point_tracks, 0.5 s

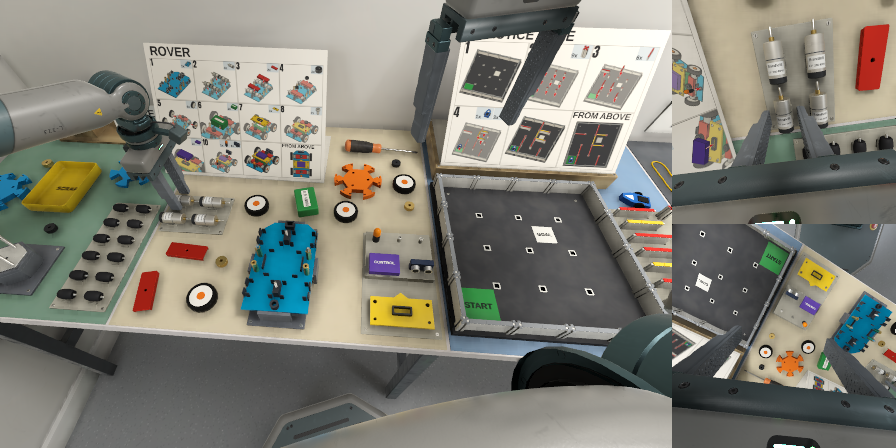R 178 -140 430, 0 60 80, -96 22 -17, 128. L -373 -65 748, 0 60 80, -8 80 -60, 40. Base. Camera 587, 0 -60 -80
0: (502.4, 23.4, 0.334)
1: (511.9, 111.9, 0.442)
2: (415.2, 129.8, 0.418)
10: (155.2, 157.2, 0.652)
11: (173.3, 205.6, 0.730)
12: (182.9, 186.7, 0.766)
base: (0.000, 0.000, 0.000)

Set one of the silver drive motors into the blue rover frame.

0: (502.5, 23.6, 0.334)
1: (512.0, 112.1, 0.442)
2: (415.2, 130.0, 0.417)
10: (156.2, 159.2, 0.655)
11: (174.3, 207.0, 0.734)
12: (183.6, 188.0, 0.770)
